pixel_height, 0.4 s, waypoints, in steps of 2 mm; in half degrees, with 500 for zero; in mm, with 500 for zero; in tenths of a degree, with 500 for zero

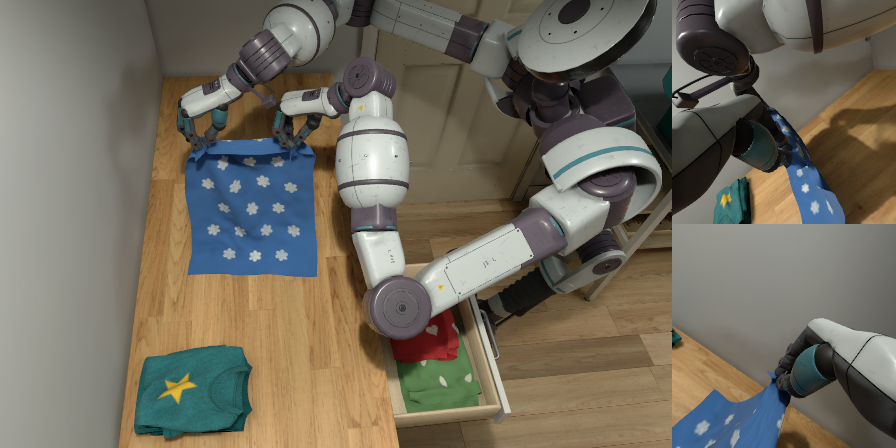R -260 864 892, -21 98 -4, -95 -21 -22, 0, tips 20 46 153, 30 62 154, 8 63 155. L -53 863 915, -21 98 2, 97 21 -10, 0, tips 20 -47 154, 29 -64 155, 4 -59 153. Base. Camera 2019, 4 79 61, 100 -5 0

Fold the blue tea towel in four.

R203141563499499504500t505536484i498480489m499487493 L292137563501500504500t506464483i500526488m503509495 B500500500
